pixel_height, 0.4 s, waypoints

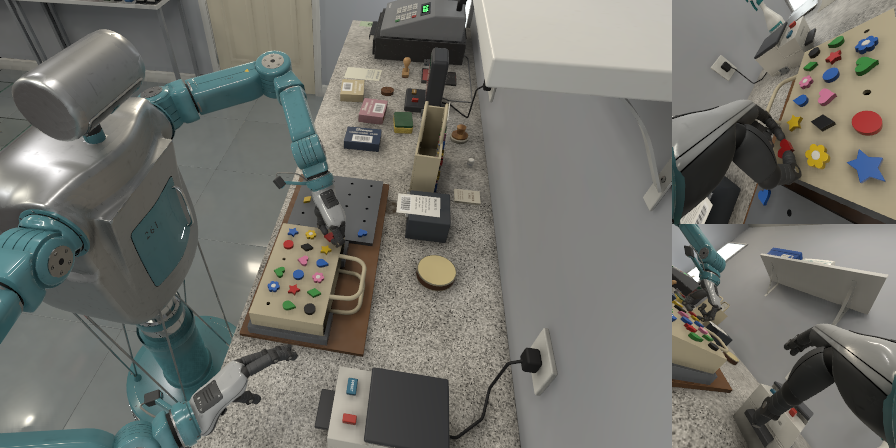R -113 705 319, 65 63 41, 52 -77 37, 96, tips 15 -12 123, 21 106 124, 4 106 125. L -14 777 701, 1 100 -1, -58 1 82, 11, tips 18 -28 107, 18 -65 108, 7 -44 66. Base. Camera 859, 0 72 70, 100 0 0

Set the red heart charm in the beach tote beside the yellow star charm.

R270375154 L330238081500500500506t499504500i500496500m500500503
